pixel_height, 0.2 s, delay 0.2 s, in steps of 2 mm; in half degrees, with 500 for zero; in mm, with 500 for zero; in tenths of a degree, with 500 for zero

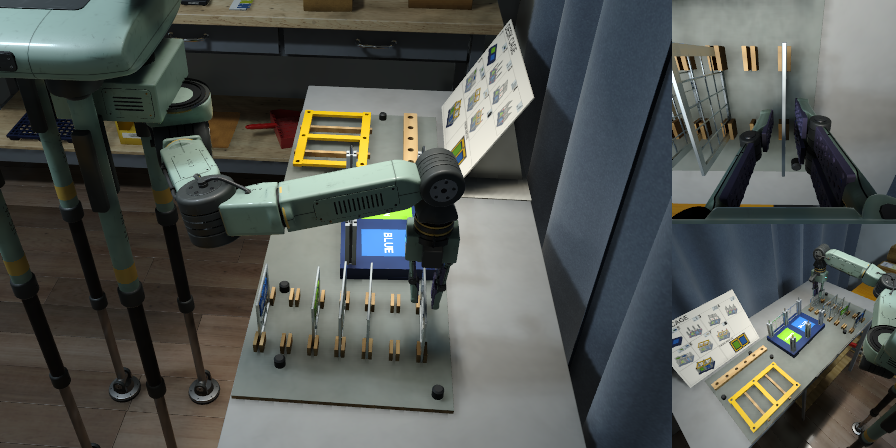R 156 839 859, 0 100 1, 100 0 -8, 23. Base. Camera 1767, 0 62 78, 100 0 0

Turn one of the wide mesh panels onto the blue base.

R424294461500501500500
